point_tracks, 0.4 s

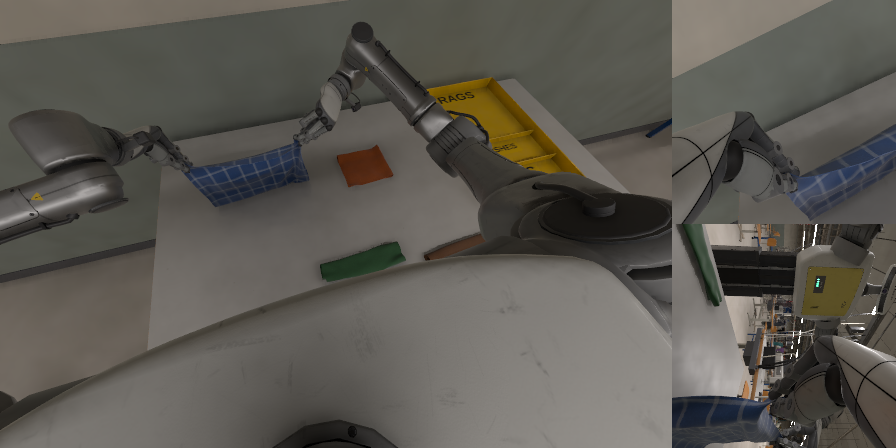R -96 -231 601, -82 46 33, 14 72 -68, 0, tips 17 41 136, 27 55 136, 8 52 136, -11 47 60. L -380 -147 557, 19 35 92, 32 86 -39, 0, tips 17 -42 135, 27 -52 135, 8 -52 136, -11 -47 60. Base. Camera 1462, 0 -44 -90
0: (336.1, 108.3, 0.561)
1: (299.1, 135.0, 0.607)
2: (299.3, 138.4, 0.594)
3: (0.017, 0.041, 0.136)
4: (0.027, 0.055, 0.136)
5: (0.008, 0.052, 0.136)
6: (-0.011, 0.047, 0.060)
10: (133.5, 128.4, 0.447)
11: (182.6, 166.9, 0.553)
12: (182.1, 160.8, 0.561)
13: (0.017, -0.042, 0.135)
14: (0.027, -0.052, 0.135)
15: (0.008, -0.052, 0.136)
16: (-0.011, -0.047, 0.060)
base: (0.000, 0.000, 0.000)

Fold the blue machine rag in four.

0: (340.3, 127.1, 0.572)
1: (303.7, 151.9, 0.618)
2: (304.0, 155.7, 0.605)
3: (0.020, 0.064, 0.128)
4: (0.023, 0.045, 0.132)
5: (0.006, 0.042, 0.130)
6: (-0.011, 0.046, 0.060)
10: (143.4, 150.0, 0.458)
11: (189.8, 184.8, 0.563)
12: (189.4, 178.7, 0.571)
13: (0.020, -0.065, 0.127)
14: (0.023, -0.043, 0.132)
15: (0.006, -0.043, 0.131)
16: (-0.011, -0.046, 0.061)
